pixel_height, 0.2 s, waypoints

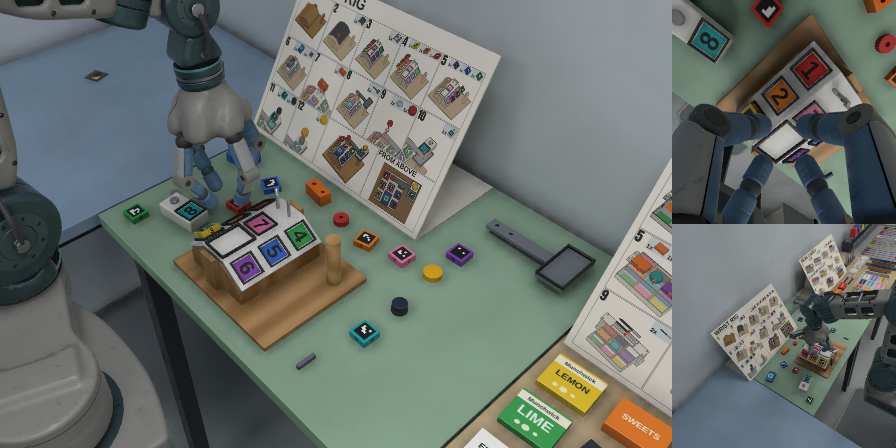R -158 611 747, 10 99 -11, 71 -15 -69, 38, tips 0 -29 158, 29 0 157, 0 29 158, -29 0 157. Base. Camera 747, -1 67 74, 100 1 0

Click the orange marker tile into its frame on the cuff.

R265186138509495509501i500500500m500500500r500500500 B500500500
